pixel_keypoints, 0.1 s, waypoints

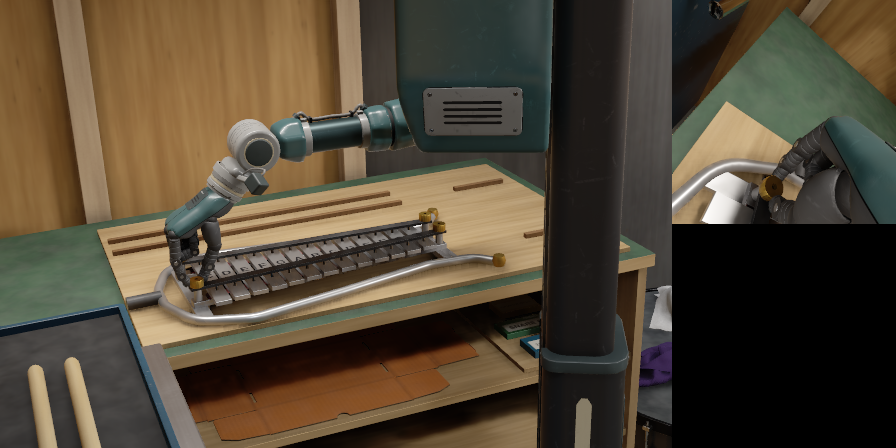R -219 80 1536, 1 93 36, -95 12 -27, 3, tips 12 35 124, 19 60 126, 7 45 63, -10 43 56, -22 42 51. Base. Camera 692, -5 -93 -37

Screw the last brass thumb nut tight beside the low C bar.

R354469497365576497354579498t513524490i501476489m500500500r500500500l500500500 B500500500
